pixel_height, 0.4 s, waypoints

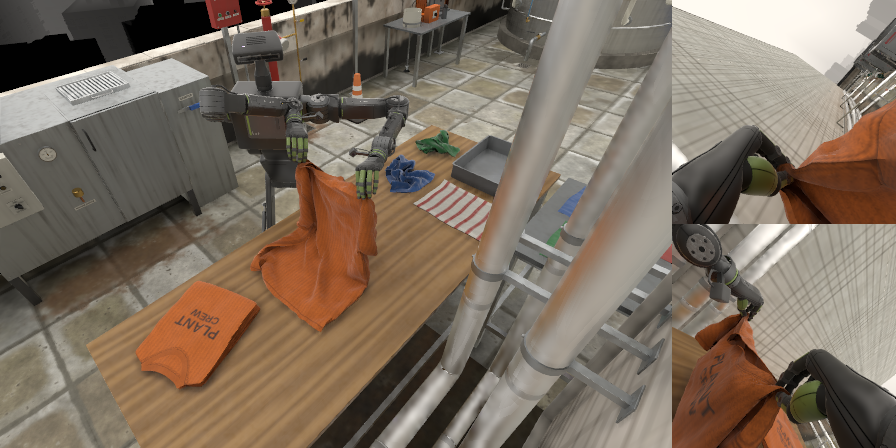R -152 745 1139, -3 81 -58, 28 -55 -78, 0, tips 15 45 122, 22 60 125, 4 60 125, -13 54 121, -28 56 109. L 55 749 930, -14 66 -74, 40 72 57, 0, tips 13 -40 125, 21 -50 125, 5 -51 125, -12 -47 122, -28 -49 109. Base. Camera 1113, -3 68 73, 100 4 0

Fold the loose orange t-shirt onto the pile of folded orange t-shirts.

R300159368t504522489i499483493m500491496r500500500l500500500 L360195363t505466483i498519491m499509495r500500500 B499501501
